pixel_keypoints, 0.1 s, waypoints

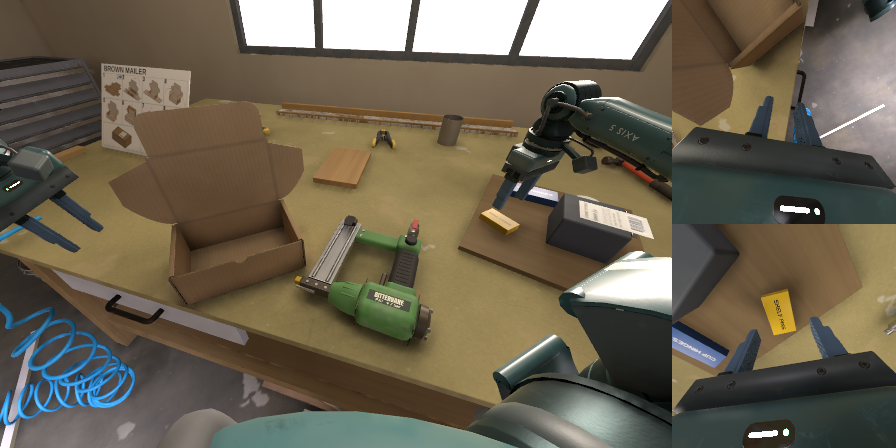R 397 -58 584, -3 74 68, -88 30 -36, 70. L -396 16 397, 13 63 77, -38 75 -55, 30. Base. Head -26 40. Camera 423, 0 -76 -64

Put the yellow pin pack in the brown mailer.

R702387501684452502659468501 L140341570241443530251419545 B500500500 E500500
